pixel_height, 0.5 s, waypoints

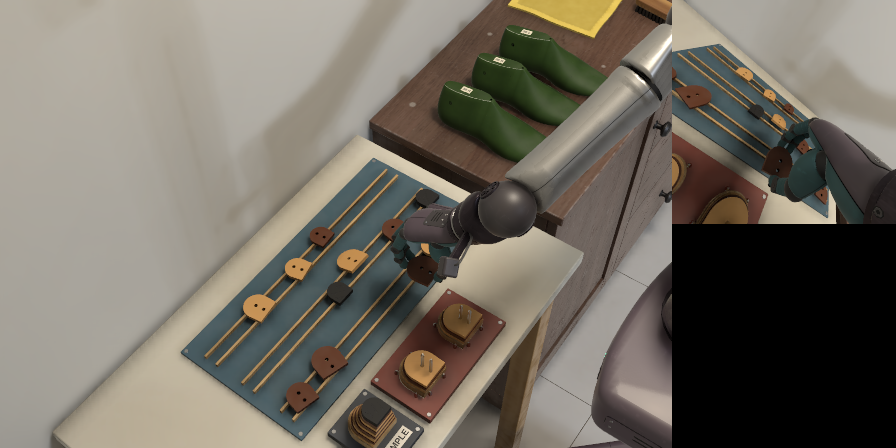R 65 1132 806, -2 100 1, -81 -3 58, 41, tips 16 18 124, 24 75 125, 6 74 125, -10 41 56, -22 42 51. Base. Camera 1211, -5 78 62, 100 6 0

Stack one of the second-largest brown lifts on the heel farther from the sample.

R443284089500505499486t501517497i499491499m500492498r500501499l500500500 B500500500
